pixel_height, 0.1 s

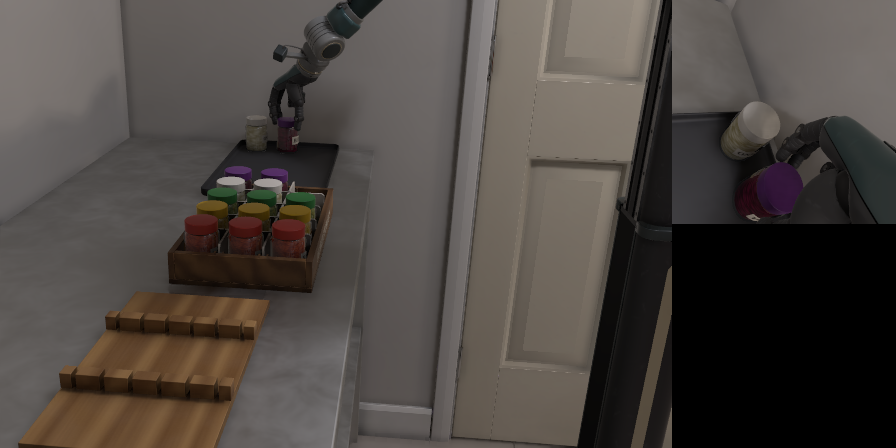R -100 370 1619, 0 100 1, -65 -1 76, 55, tips 15 11 124, 23 82 125, 6 82 125, -10 40 66, -22 40 59. Base. Camera 446, 1 36 93, 100 -3 0

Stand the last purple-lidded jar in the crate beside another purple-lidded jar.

R286120076500500500493t500505500i500495500m500496500r500500499l500500499 B500500500
